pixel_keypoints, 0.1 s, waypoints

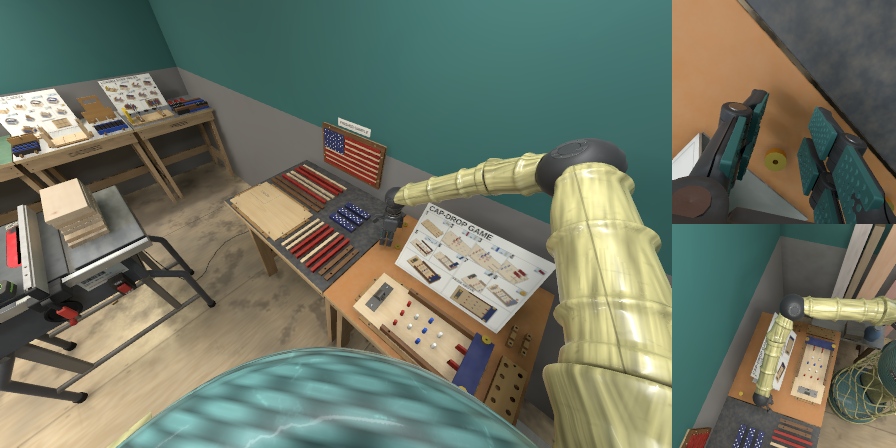R 226 65 1011, -1 70 71, 24 -69 68, 39. Base. Camera 1685, 0 -69 -72

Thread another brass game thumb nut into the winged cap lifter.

R556487520550522520551508519 B500500501
